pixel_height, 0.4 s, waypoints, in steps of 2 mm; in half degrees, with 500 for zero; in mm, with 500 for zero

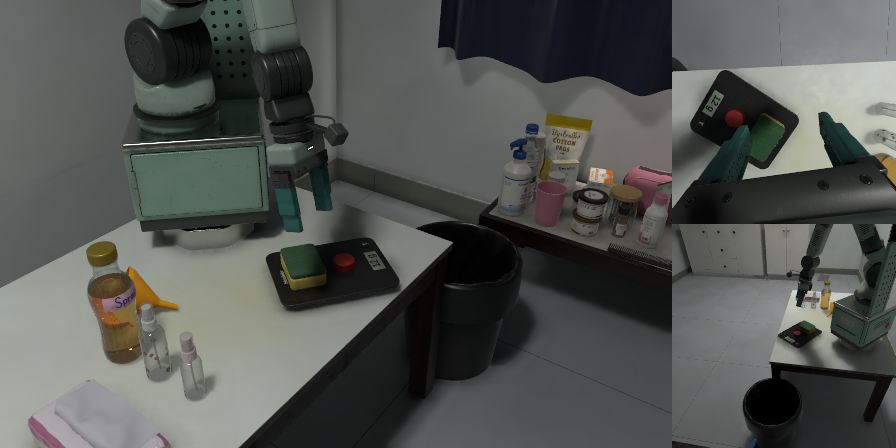R -46 497 849, 16 97 -19, -49 -9 -87, 82. Camera 1099, 0 52 85, 100 1 0

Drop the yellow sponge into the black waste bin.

R310236274498551489500
